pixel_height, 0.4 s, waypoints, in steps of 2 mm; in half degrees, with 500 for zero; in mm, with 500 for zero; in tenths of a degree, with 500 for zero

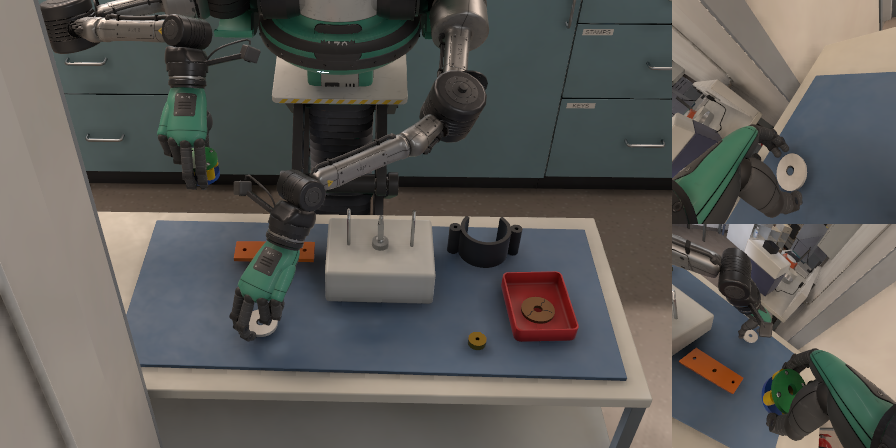R -231 800 1034, 0 100 2, -4 2 -100, 52, tips 15 13 124, 24 80 125, 7 80 125, -10 43 56, -22 42 51. L -129 951 844, 0 100 0, 54 0 84, 58, tips 15 -11 124, 24 -83 125, 6 -84 125, -10 -40 66, -22 -39 59. Base. Camera 1808, -1 67 75, 100 1 0

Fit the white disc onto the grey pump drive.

R200168504500500500485t500514498i499492499m500493498r500500499l500500500 L260318424500500500499t500500500i500500500m500500500l500500500 B500500500
